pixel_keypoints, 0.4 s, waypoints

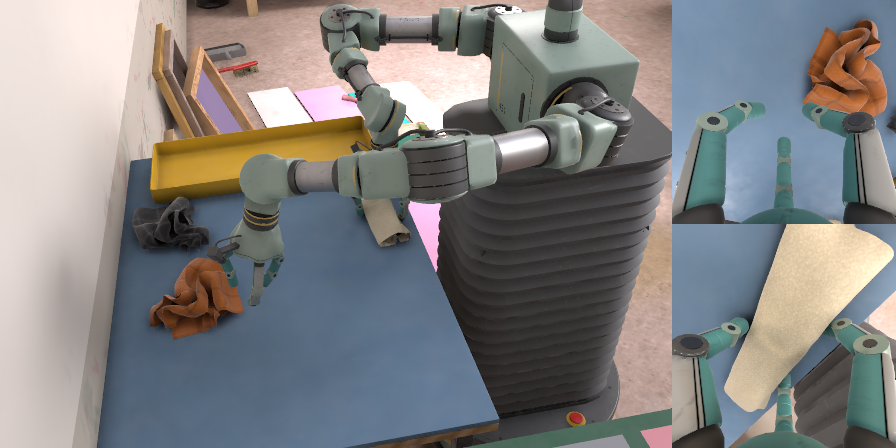R 108 -40 1560, 3 78 62, 98 -15 15, 87, tips 0 -53 147, 44 25 147, -44 26 147. L -155 113 1239, -18 79 58, -94 -31 14, 49, tips 0 32 147, 28 -16 146, -28 -16 146. Base. Camera 961, -5 -78 -62

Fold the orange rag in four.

R548408500520479499574467501t500491500i510505500m491504500 L422514500396581500433601500t500500500i500500500m500500500 B500500500
